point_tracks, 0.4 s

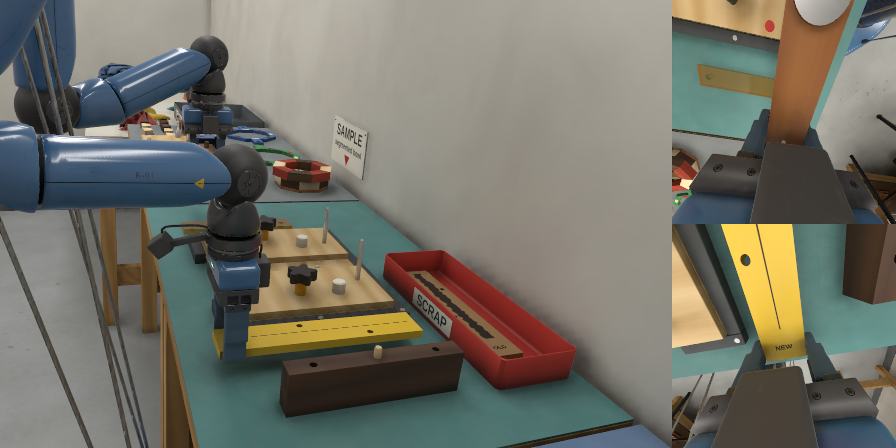R -141 151 773, -10 94 33, 35 34 -87, 55. L -269 -118 1210, -10 94 33, -93 3 -36, 40. Base. Camera 1326, 10 -94 -33
0: (232.1, 253.8, 0.734)
1: (223.2, 323.3, 0.806)
2: (234.3, 352.5, 0.740)
10: (206.6, 107.7, 1.170)
11: (190.3, 165.8, 1.199)
12: (219.7, 165.9, 1.221)
base: (0.000, 0.000, 0.000)

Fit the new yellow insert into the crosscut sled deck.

0: (229.2, 186.7, 0.741)
1: (221.7, 263.5, 0.808)
2: (230.6, 282.9, 0.753)
10: (206.4, 106.9, 1.169)
11: (193.2, 165.0, 1.201)
12: (216.4, 165.1, 1.218)
